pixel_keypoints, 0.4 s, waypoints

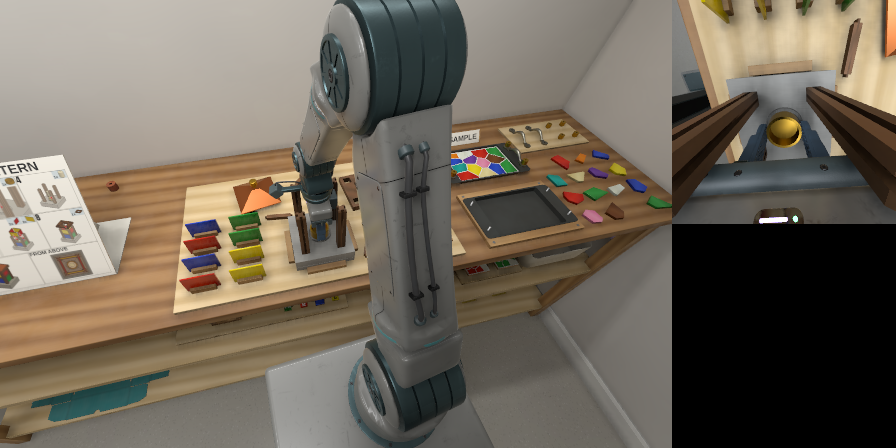R -43 9 763, 0 62 78, -23 -76 61, 47. Camera 682, 0 -62 -78

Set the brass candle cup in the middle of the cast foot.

R480456506486525499479487512
